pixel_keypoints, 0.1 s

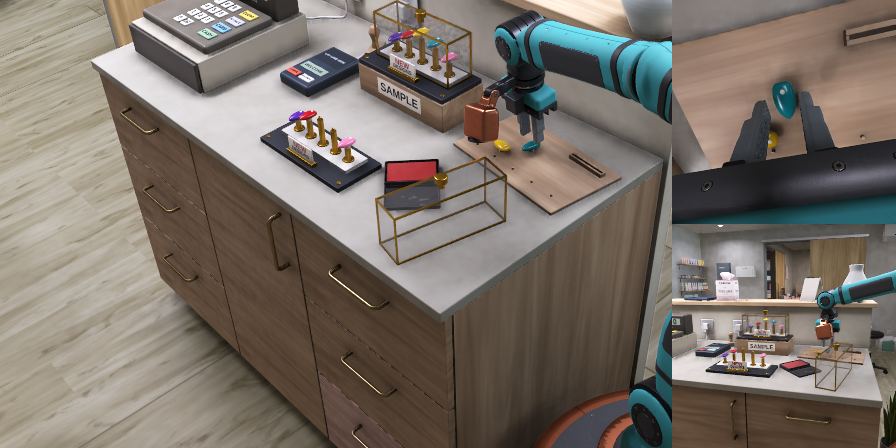R 392 -183 1842, 22 71 67, 53 49 -69, 29. Base. Camera 1971, -10 -77 -63

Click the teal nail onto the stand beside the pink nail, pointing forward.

R693294506684362503700377503 B500500500
